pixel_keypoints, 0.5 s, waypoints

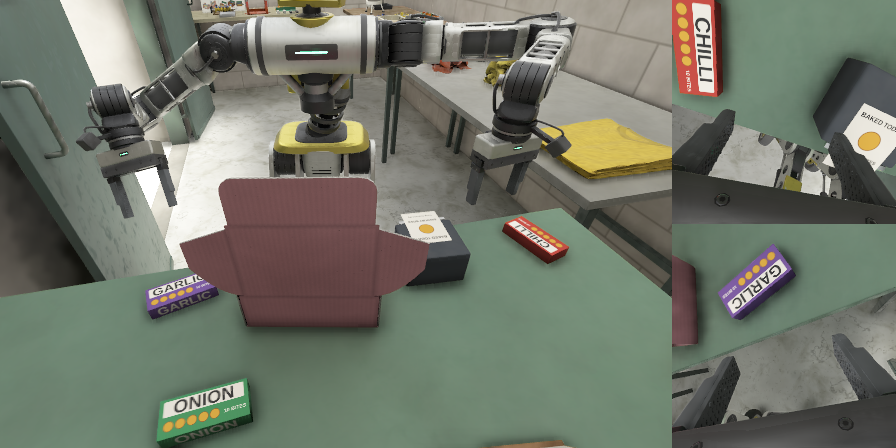R -377 -36 708, 25 96 16, -97 24 7, 85. L 308 -62 689, 2 78 62, -94 22 -26, 86. Base. Camera 537, -2 -78 -62

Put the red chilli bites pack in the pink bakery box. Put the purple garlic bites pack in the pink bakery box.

R307396390354486413304496430 L715394554676483546711464551 B500500500
